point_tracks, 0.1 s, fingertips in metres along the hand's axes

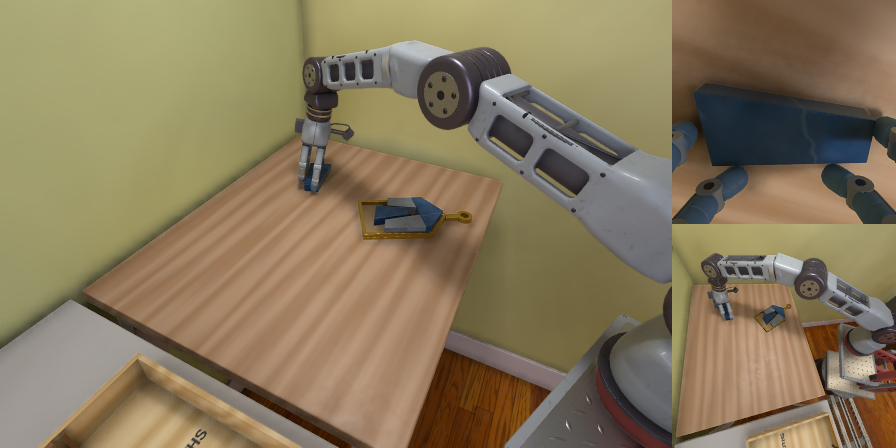R -65 -139 1043, -16 78 61, -9 61 -79, 120, tips 19 -67 147, 18 69 147, -18 35 147, -18 -35 147. Camera 550, 1 -79 -61
0: (315.9, 127.6, 0.970)
1: (313.6, 157.2, 1.099)
2: (306.1, 183.9, 0.988)
3 thumb: (0.019, -0.067, 0.147)
4 index: (0.018, 0.069, 0.147)
5 middle: (-0.018, 0.035, 0.147)
6 ring: (-0.018, -0.035, 0.147)

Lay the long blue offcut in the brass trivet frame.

0: (315.9, 127.7, 0.970)
1: (313.1, 158.7, 1.092)
2: (306.6, 182.1, 0.995)
3 thumb: (0.019, -0.059, 0.147)
4 index: (0.018, 0.068, 0.147)
5 middle: (-0.018, 0.034, 0.147)
6 ring: (-0.018, -0.034, 0.147)
